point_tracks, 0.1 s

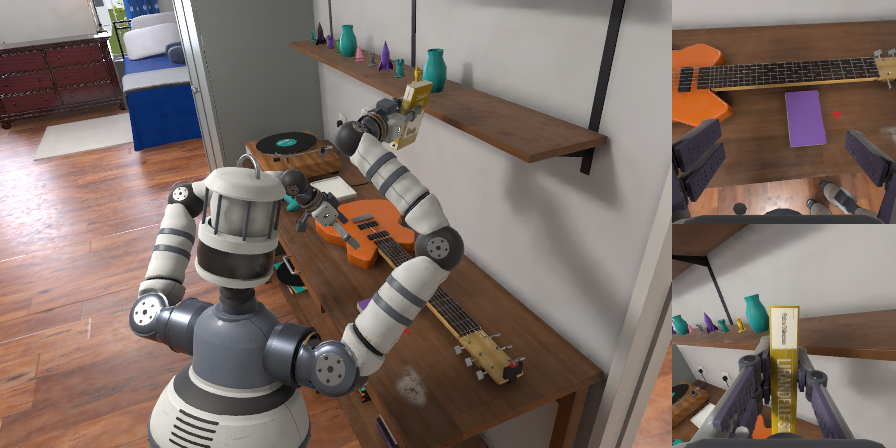R 168 -264 1109, 59 -42 69, 80 45 -40, 21. L 39 32 1327, 63 59 51, 29 44 -85, 120. Camera 929, -7 -86 -50
0: (381.1, 122.1, 1.027)
1: (401.0, 104.3, 1.118)
2: (416.4, 110.7, 1.101)
10: (321.0, 208.4, 1.265)
11: (357.5, 247.1, 1.267)
12: (341.5, 223.6, 1.386)

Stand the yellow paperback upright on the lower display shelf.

0: (384.5, 106.0, 0.998)
1: (416.6, 90.4, 1.072)
2: (423.8, 93.2, 1.061)
10: (333.0, 220.3, 1.267)
11: (365.0, 262.5, 1.273)
12: (347.0, 238.0, 1.391)
